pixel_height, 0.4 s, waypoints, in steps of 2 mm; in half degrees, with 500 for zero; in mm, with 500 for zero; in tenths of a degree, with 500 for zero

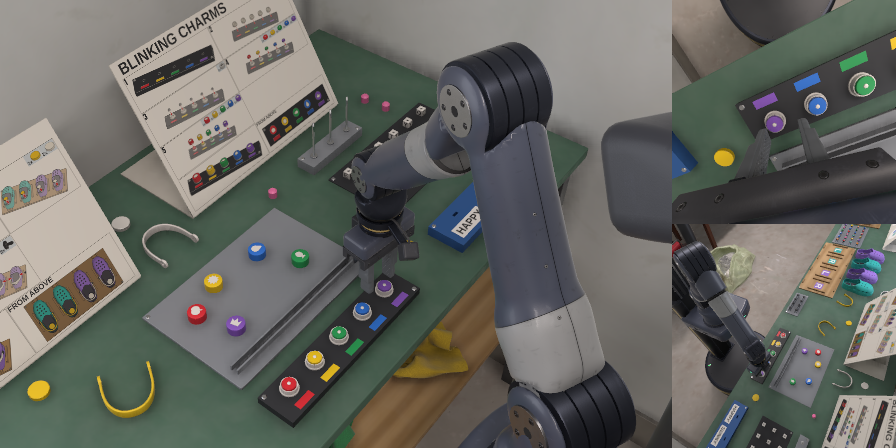R 67 1021 884, 1 100 -1, -72 0 -70, 37. Base. Camera 1874, 0 71 70, 100 0 0

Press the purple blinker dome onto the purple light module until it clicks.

R290293430500545500500 B500500500
